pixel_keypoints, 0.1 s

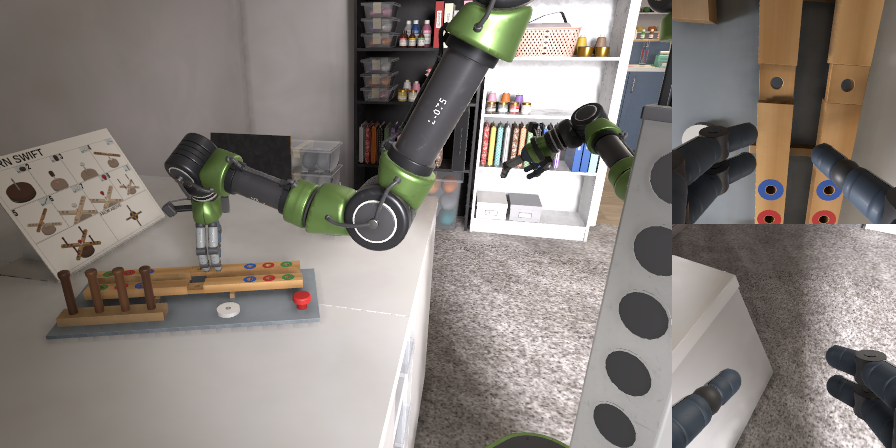R 503 -142 1318, -17 40 90, 97 -10 22, 59, tips 0 -39 145, 12 37 146, -12 37 146. L -251 71 981, 2 93 37, -7 -37 93, 38, tips 0 28 145, 12 -27 146, -12 -27 146. Base. Camera 511, -1 -93 -37

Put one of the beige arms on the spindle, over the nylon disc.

R703387500665424499693421501t500500500i500500500m500500500 L368473494377547491373563497t500500500i500500500m500500500 B500500500
